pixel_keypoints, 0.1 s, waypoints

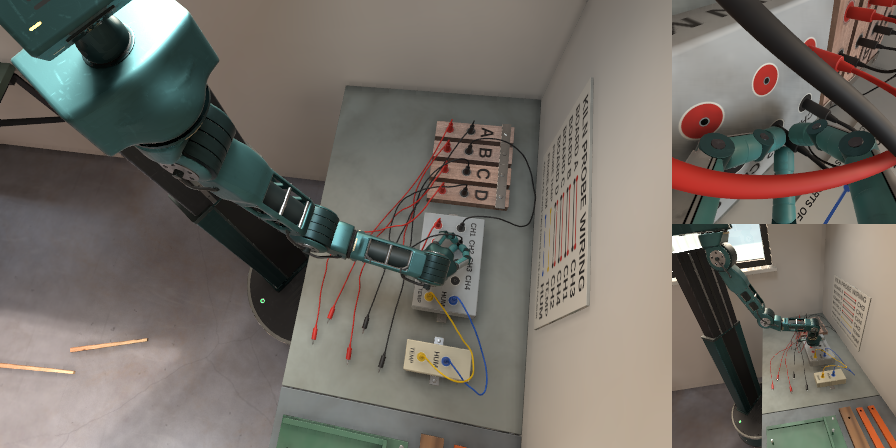R 310 57 1194, 60 -34 72, 47 -58 -67, 8, tips 0 -8 150, 12 7 151, -13 8 151. Base. Camera 1247, -14 -33 -93

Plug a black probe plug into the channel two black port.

R596559494611539500623524490t500489502i507504501m493504501 B500500500
